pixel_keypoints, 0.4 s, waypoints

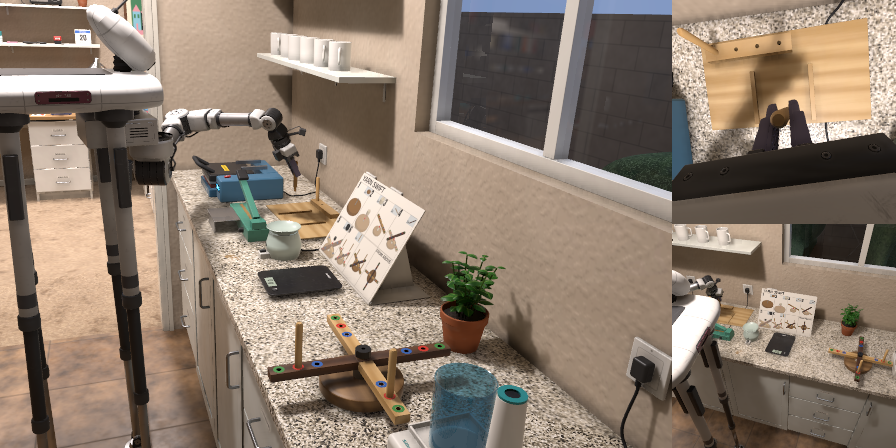R -148 -189 2217, 35 79 49, 48 30 -83, 14. Base. Camera 1626, 4 -94 -33

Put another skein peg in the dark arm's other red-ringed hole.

R446381500458422497460423502 B497448431
